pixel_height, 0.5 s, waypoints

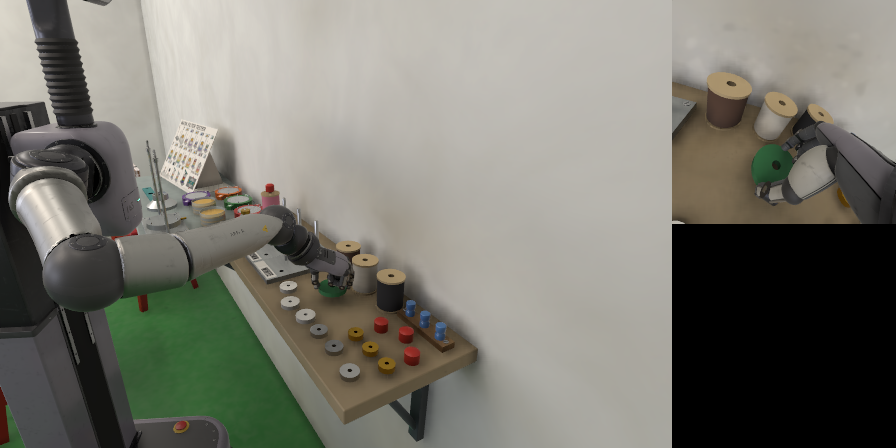R -7 426 720, 0 94 34, 100 0 -1, 33, tips 13 7 105, 12 68 105, 5 37 57, -9 34 52. Base. Camera 462, 0 38 93, 100 1 0

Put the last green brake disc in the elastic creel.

R332272061500498500485t501518498i502482497m500500496r500501497 B500500500
